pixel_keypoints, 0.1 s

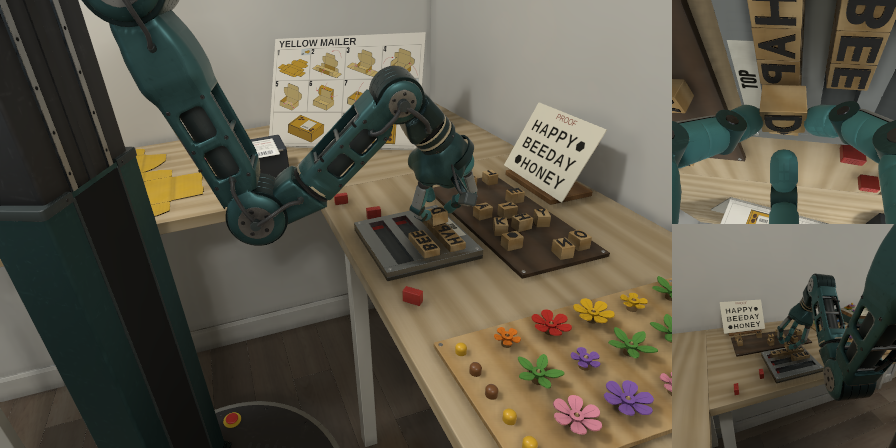R 171 -34 835, 9 58 81, -97 -13 20, 27, tips 0 -24 152, 20 12 152, -16 9 150. Base. Camera 1317, -9 -87 -49

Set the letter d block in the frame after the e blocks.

R581402508588473509568471505t500503499i495497498m500500500 B500500500
